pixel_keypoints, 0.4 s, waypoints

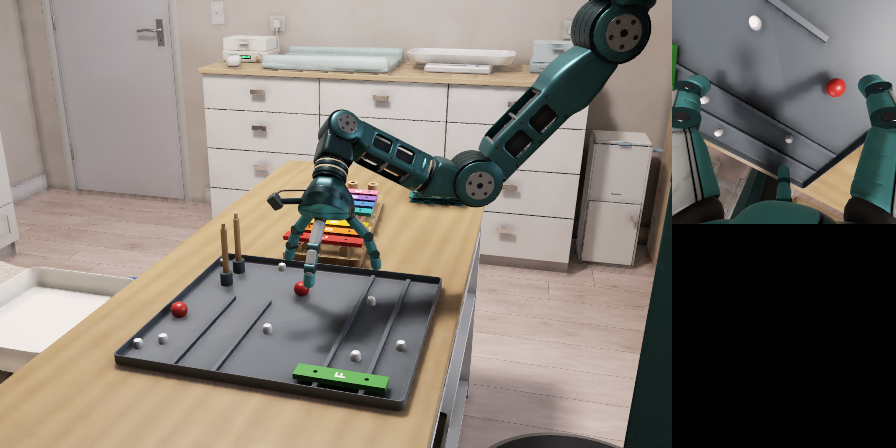R -19 76 1201, -3 98 22, 26 -20 94, 148, tips 0 -94 147, 82 47 147, -81 47 147. Base. Camera 1366, 0 -93 -35

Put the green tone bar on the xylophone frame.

R494517360475658351505607371t500500499i500500500m500501500 B500500500
